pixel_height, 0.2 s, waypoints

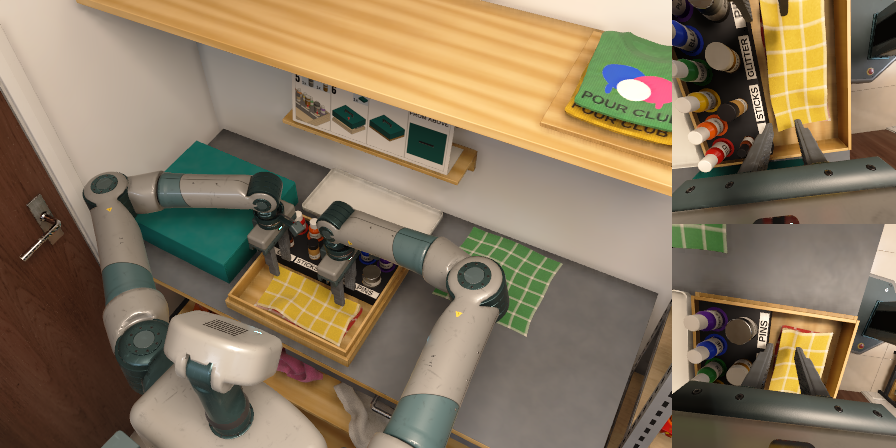R -70 1333 902, 0 100 0, -51 0 -86, 40. L -228 1334 996, 0 100 0, -51 0 -86, 40. Base. Camera 1404, -5 77 64, 100 7 0

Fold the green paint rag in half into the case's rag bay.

R343287088500500500500 L278258088500500500500 B500500500
